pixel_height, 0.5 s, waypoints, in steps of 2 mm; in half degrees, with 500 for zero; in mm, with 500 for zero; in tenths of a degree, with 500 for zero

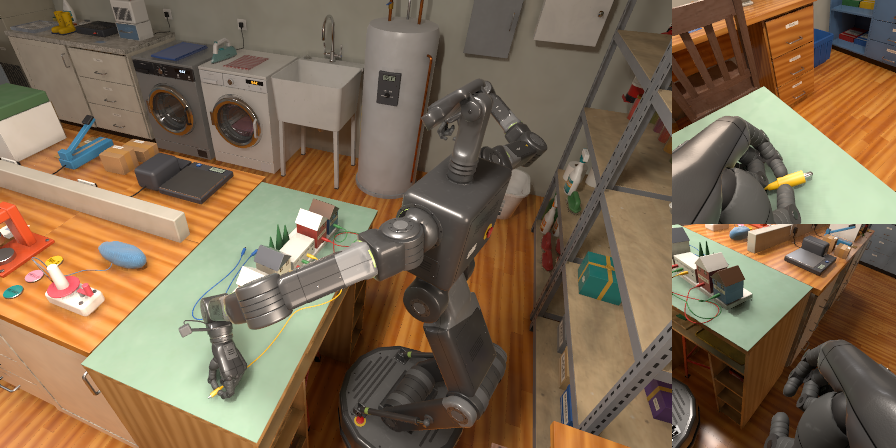R 467 733 1440, -7 92 -40, -99 0 16, 8, tips 18 30 106, 18 64 108, 6 43 74, -10 40 66, -22 39 60. L -290 1009 534, -31 88 -36, -76 0 65, 0, tips 17 -34 106, 19 -56 108, 7 -44 66, -10 -41 59, -21 -41 53. Base. Camera 1865, 1 63 78, 100 -2 0

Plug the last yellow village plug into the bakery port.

R449141566500500500501t500499500i500500500m500500500r500500500l500500500 L216391431500500500499t501495497i501506497m500499497r500499497l500499498 B500500500
